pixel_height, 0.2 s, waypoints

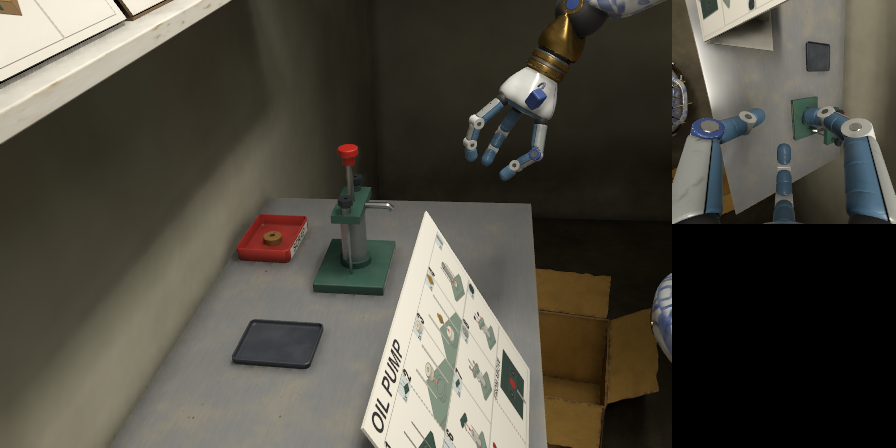R 205 451 1030, -53 84 -13, -65 -30 70, 50, tips 0 -33 147, 29 16 146, -28 16 147. Base. Camera 721, -4 47 88, 100 8 0

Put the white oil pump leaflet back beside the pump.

R496158291504488487500t500500500i500500500m500500500 B500500500
